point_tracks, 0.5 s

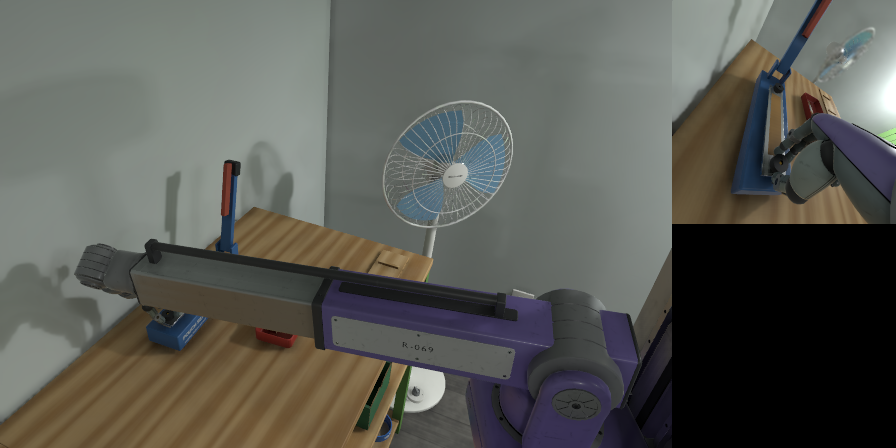R -367 195 1086, -4 83 56, 71 -37 60, 19, tips 11 30 122, 25 63 123, 6 64 122, -8 29 64, -17 31 56. Base. Camera 860, 4 -83 -56
0: (158.0, 269.7, 1.019)
1: (158.7, 316.6, 1.075)
2: (174.8, 308.1, 1.098)
3: (0.011, 0.030, 0.122)
4: (0.025, 0.063, 0.123)
5: (0.006, 0.064, 0.122)
6: (-0.008, 0.029, 0.064)
7: (-0.017, 0.031, 0.056)
base: (0.000, 0.000, 0.000)

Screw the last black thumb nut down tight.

0: (157.9, 269.2, 1.020)
1: (156.1, 317.4, 1.072)
2: (177.2, 306.5, 1.102)
3: (0.012, 0.023, 0.121)
4: (0.025, 0.071, 0.123)
5: (0.006, 0.072, 0.122)
6: (-0.008, 0.029, 0.066)
7: (-0.018, 0.031, 0.057)
